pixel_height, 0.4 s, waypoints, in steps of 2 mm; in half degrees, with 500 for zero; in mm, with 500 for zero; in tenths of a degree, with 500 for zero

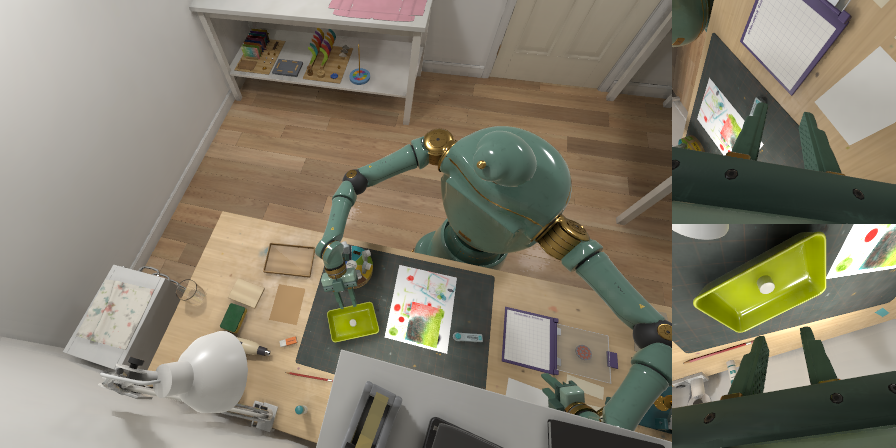R -62 1175 303, 23 73 -64, 97 -22 10, 34. L 497 1126 49, -7 82 57, 10 57 -82, 34. Base. Camera 2060, -8 89 46, 100 9 0

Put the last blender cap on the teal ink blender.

R350318413489471522500 L547384467500500500500 B500500500
